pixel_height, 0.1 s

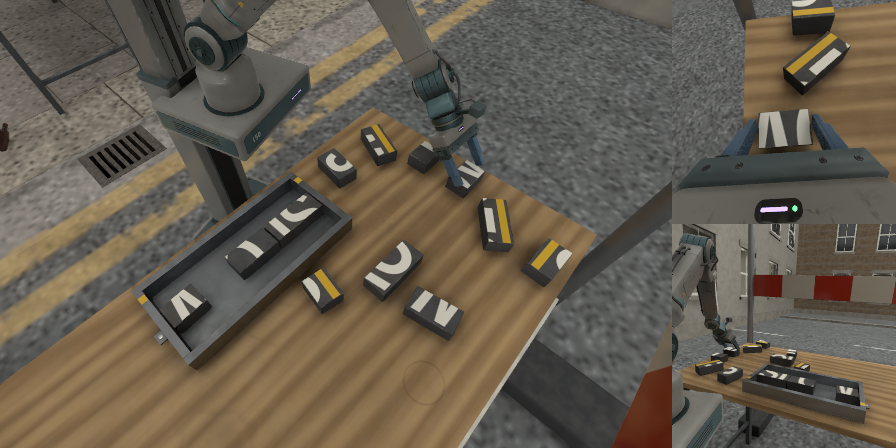R 297 645 580, 46 76 -45, -70 0 -71, 79. Base. Camera 698, -2 83 56, 100 2 0

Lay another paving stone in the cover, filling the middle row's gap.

R467169052500500500486 B500500500
